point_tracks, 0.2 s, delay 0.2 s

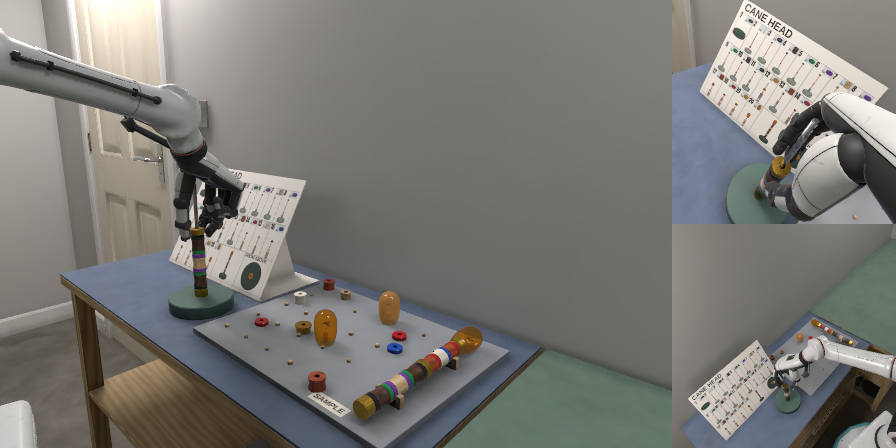R -298 10 1001, -24 92 32, 43 -20 88, 39, tips 21 36 176, 34 97 178, 9 97 178, -14 57 94, -30 56 84. Base. Camera 429, 0 -97 -24
0: (203.7, 174.2, 0.962)
1: (185.6, 230.7, 0.974)
2: (204.9, 224.9, 1.027)
3: (0.021, 0.036, 0.176)
4: (0.034, 0.097, 0.178)
5: (0.009, 0.097, 0.178)
6: (-0.014, 0.057, 0.094)
7: (-0.030, 0.056, 0.084)
base: (0.000, 0.000, 0.000)

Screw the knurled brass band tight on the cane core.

0: (208.4, 173.1, 0.979)
1: (193.2, 230.6, 0.973)
2: (199.1, 224.2, 1.031)
3: (0.021, 0.037, 0.176)
4: (0.034, 0.097, 0.177)
5: (0.009, 0.098, 0.177)
7: (-0.031, 0.056, 0.084)
